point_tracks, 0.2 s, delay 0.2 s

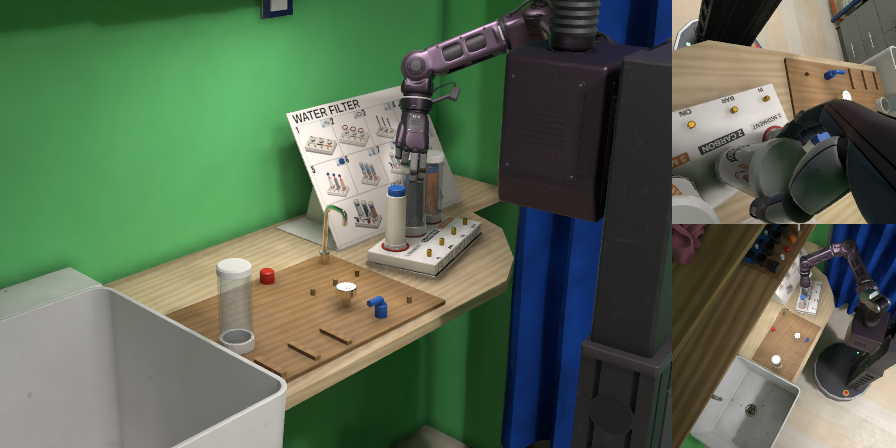R 159 -108 1826, -7 77 63, -6 63 -77, 51, tips 13 6 104, 20 70 105, 5 70 105, -8 34 49, -18 34 44. Base. Camera 733, 0 -93 -36
0: (421.8, 118.4, 1.750)
1: (414.0, 158.7, 1.854)
2: (414.4, 179.6, 1.799)
3: (0.013, 0.006, 0.104)
4: (0.020, 0.070, 0.105)
5: (0.005, 0.070, 0.105)
6: (-0.008, 0.034, 0.049)
7: (-0.018, 0.034, 0.044)
base: (0.000, 0.000, 0.000)

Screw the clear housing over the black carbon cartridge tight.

0: (415.8, 118.5, 1.749)
1: (417.4, 160.7, 1.847)
2: (410.2, 177.0, 1.806)
3: (0.013, 0.023, 0.103)
4: (0.019, 0.059, 0.104)
5: (0.005, 0.060, 0.103)
6: (-0.008, 0.035, 0.048)
7: (-0.018, 0.035, 0.043)
